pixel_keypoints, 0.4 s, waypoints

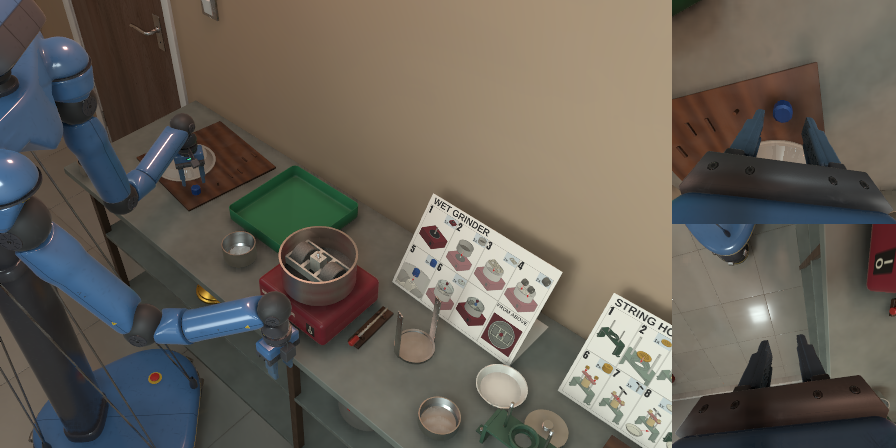R -135 347 1602, 0 72 69, 70 -49 52, 36. L -481 -149 2221, 0 72 70, -96 19 -19, 54. Base. Camera 2278, 0 -72 -69

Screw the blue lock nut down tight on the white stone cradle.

R441667500 L354404513349448512370443512 B500500500
